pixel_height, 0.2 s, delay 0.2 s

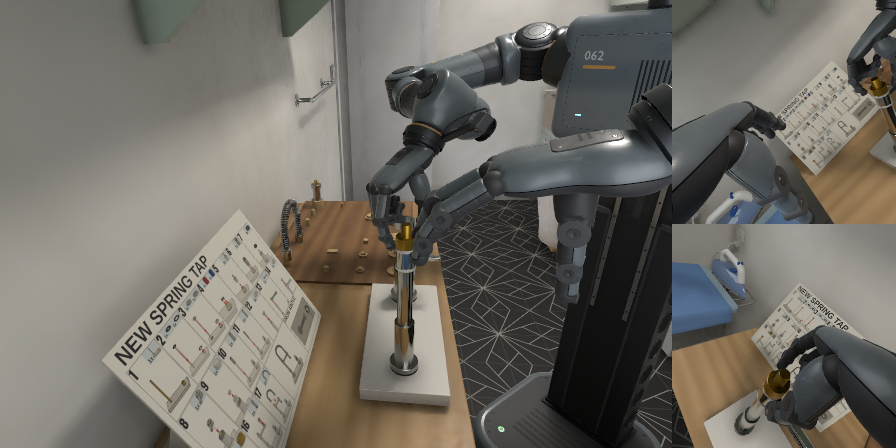R 88 283 551, 9 97 -21, -93 0 -38, 26, tips 17 17 123, 26 76 124, 6 44 75, -13 40 66. L 127 183 299, -24 97 10, 89 26 -38, 96, tips 17 13 122, 29 -106 123, 6 -107 125, -18 -107 121. Base. Camera 570, -3 42 91, 100 6 0

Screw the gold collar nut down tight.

R401235287500415499500t500500500i500501500m500500500r500500500 L495261387 B500500500
